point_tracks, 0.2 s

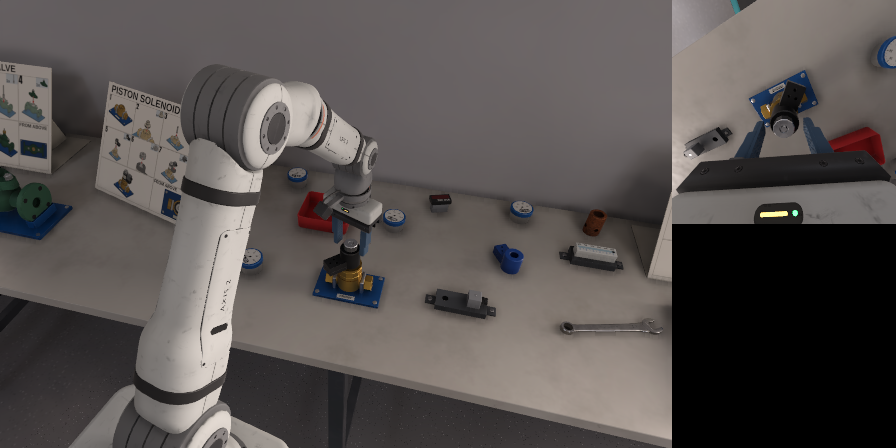R 31 40 1016, -1 75 67, -81 -39 43, 55. Base. Camera 849, 1 -75 -67
0: (351.6, 197.4, 0.936)
1: (364.8, 249.3, 0.999)
2: (335.5, 234.8, 1.032)
base: (0.000, 0.000, 0.000)

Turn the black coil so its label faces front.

0: (351.6, 197.6, 0.936)
1: (365.5, 249.9, 0.999)
2: (334.8, 234.6, 1.033)
